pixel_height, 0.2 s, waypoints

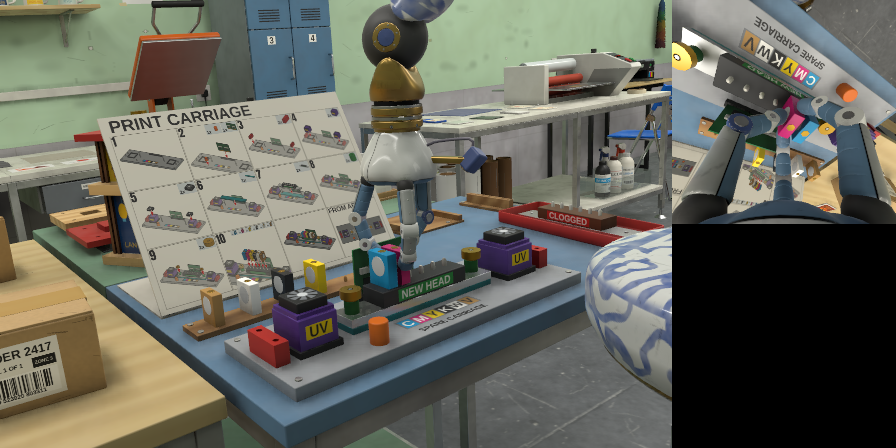R 60 233 757, -3 100 -2, -81 -4 -59, 21, tips 0 -4 144, 23 12 145, -23 12 145. Base. Camera 304, -2 24 97, 100 8 0

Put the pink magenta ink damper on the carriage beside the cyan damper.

R399252072500501500487t500500500i499500500m501500500 B500500500
